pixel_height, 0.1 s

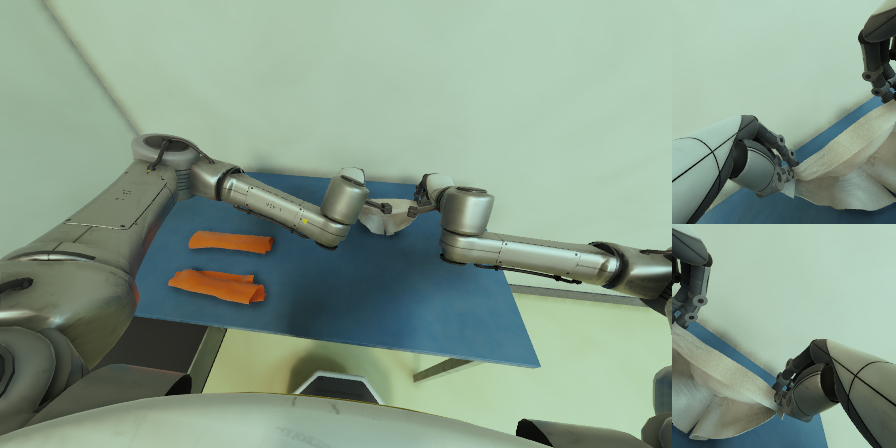R 243 454 457, 4 94 34, 11 -35 93, 0, tips 19 51 131, 27 61 135, 6 59 134, -11 54 132. L 53 453 479, 4 94 34, -10 34 -94, 0, tips 19 -50 131, 31 -57 135, 6 -59 135, -11 -54 131. Base. Head 6 50. Camera 739, 0 77 64, 100 0 0

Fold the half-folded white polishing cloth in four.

R422194310507500499500t502523488i495481491m500492496r500500500 L354189310507500499500t502475487i490516493m500510496r500501500 B500500500 E500500
